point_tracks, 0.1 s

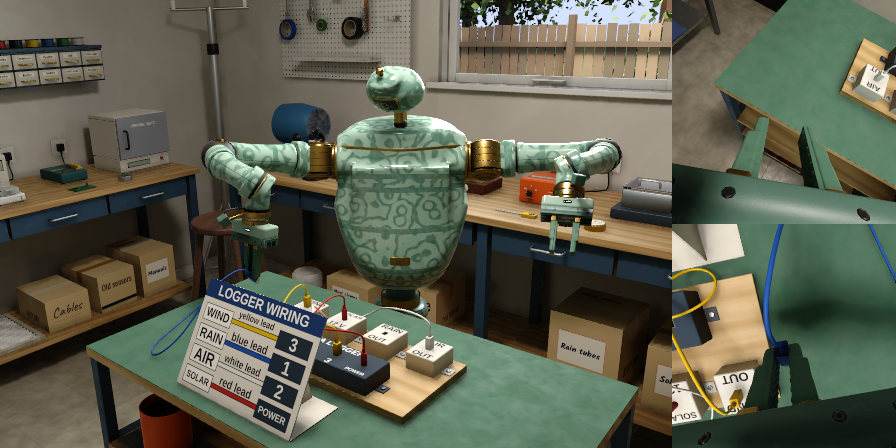R -199 114 1539, -7 97 22, -78 -19 59, 12. L 505 54 1434, -24 88 -40, -93 -9 36, 32. Base. Camera 1603, -3 -95 -30
0: (254.2, 221.8, 1.512)
1: (256.7, 272.3, 1.529)
2: (247.2, 269.1, 1.548)
10: (566.8, 200.7, 1.483)
11: (549.3, 246.2, 1.444)
12: (573.9, 248.7, 1.425)
base: (0.000, 0.000, 0.000)

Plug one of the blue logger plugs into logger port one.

0: (274.8, 224.0, 1.484)
1: (267.0, 275.7, 1.482)
2: (260.8, 273.7, 1.494)
10: (567.0, 200.8, 1.483)
11: (549.4, 246.3, 1.443)
12: (574.0, 248.9, 1.425)
